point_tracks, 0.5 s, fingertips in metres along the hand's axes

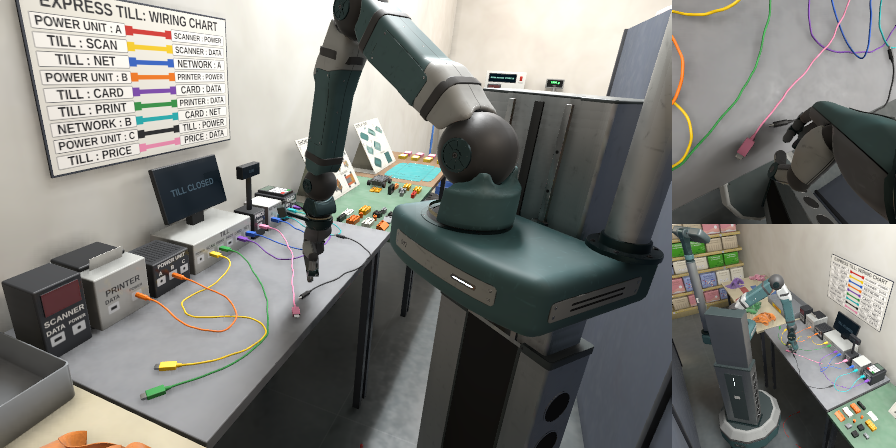R -59 139 976, 1 96 -28, -9 28 96, 8, tips 18 31 106, 18 64 108, 6 44 74. Base. Camera 1343, 5 -93 -36
0: (310.4, 232.8, 1.009)
1: (310.3, 281.0, 0.963)
2: (309.9, 282.7, 0.989)
3 thumb: (0.018, 0.031, 0.106)
4 index: (0.018, 0.064, 0.108)
5 middle: (0.006, 0.044, 0.074)
base: (0.000, 0.000, 0.000)

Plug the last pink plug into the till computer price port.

0: (310.4, 232.8, 1.009)
1: (310.3, 281.2, 0.966)
2: (310.0, 282.4, 0.986)
3 thumb: (0.035, 0.057, 0.111)
4 index: (0.020, 0.044, 0.111)
5 middle: (0.005, 0.037, 0.070)
